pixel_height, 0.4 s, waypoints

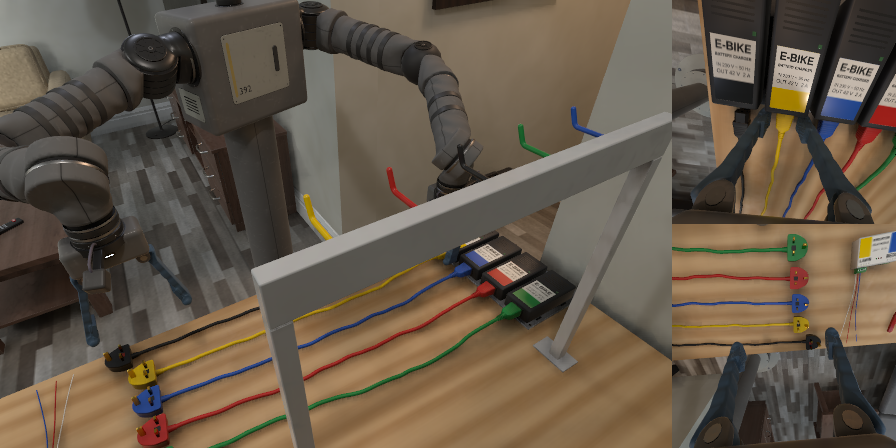R -331 480 417, 0 100 0, -84 0 -54, 124. L 216 628 707, -1 100 0, 48 1 -88, 40. Camera 659, -3 60 80, 100 5 0

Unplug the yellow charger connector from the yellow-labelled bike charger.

R139313179 L442250030500500500460
